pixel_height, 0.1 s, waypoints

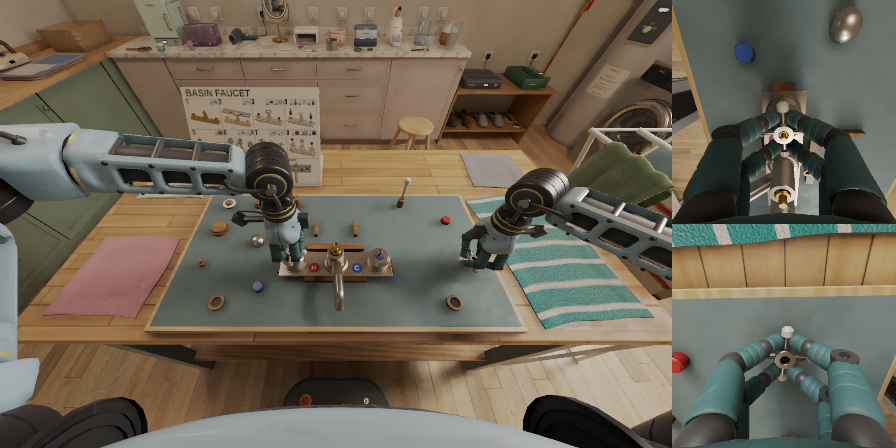R 339 483 278, 0 100 0, -1 0 -100, 2, tips 19 -6 131, 19 12 130, -19 8 131, -19 -10 130. L -101 433 270, 0 100 0, 0 0 100, 3, tips 19 8 131, 19 -11 131, -19 -9 131, -19 10 130. Base. Head 0 51. Camera 534, 0 78 63, 100 0 0

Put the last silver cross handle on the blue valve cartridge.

R476252077500500500498t500513493i500481491m500480489r500520490 L290250102500500500509t500506500i500494500m500494500r500506500 B500499500 E498499
